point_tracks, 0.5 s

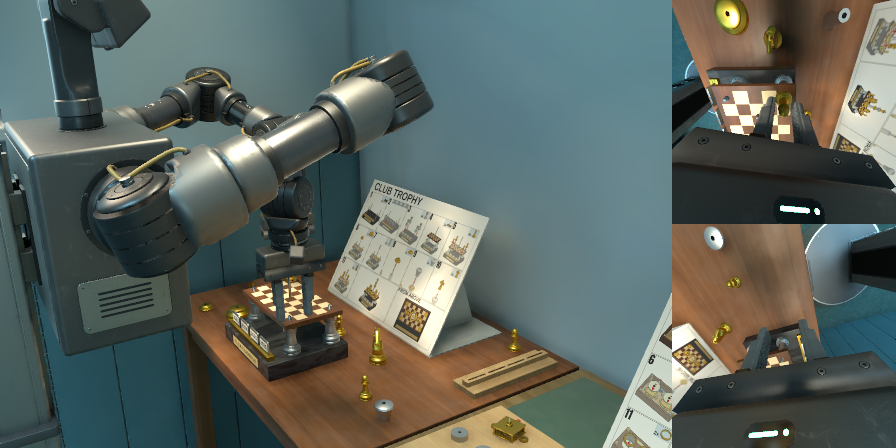R -73 152 1214, 5 95 30, -90 17 -40, 40. L -101 91 1509, 5 95 30, 96 -13 25, 24. Base. Camera 674, -4 -95 -30
0: (288.6, 245.2, 1.178)
1: (309.0, 305.9, 1.226)
2: (277.2, 313.4, 1.202)
10: (285.2, 212.1, 1.473)
11: (298.8, 263.2, 1.515)
12: (279.2, 266.0, 1.504)
base: (0.000, 0.000, 0.000)

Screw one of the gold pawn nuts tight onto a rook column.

0: (288.7, 245.1, 1.178)
1: (309.1, 305.8, 1.226)
2: (277.4, 313.3, 1.202)
10: (285.4, 211.9, 1.473)
11: (290.7, 262.8, 1.518)
12: (287.6, 266.1, 1.500)
